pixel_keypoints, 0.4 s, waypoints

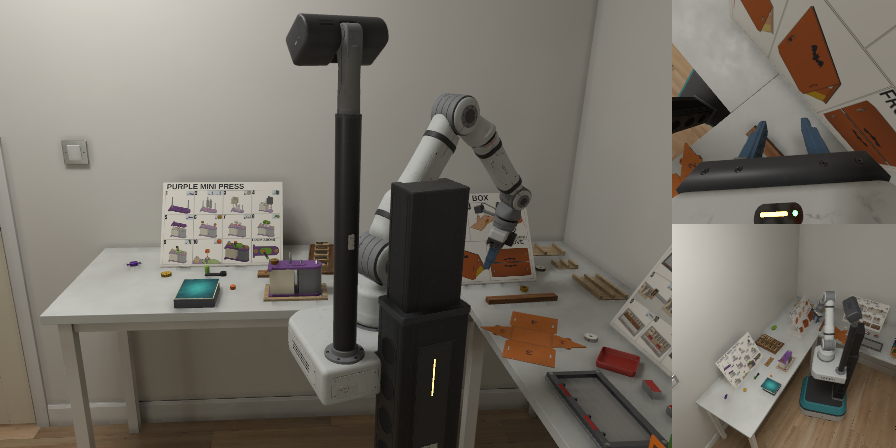R 472 117 1668, -22 89 41, 48 -26 84, 48. Base. Camera 711, 1 -95 -30

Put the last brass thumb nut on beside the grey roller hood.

R692521520684580514691570511 B500500500
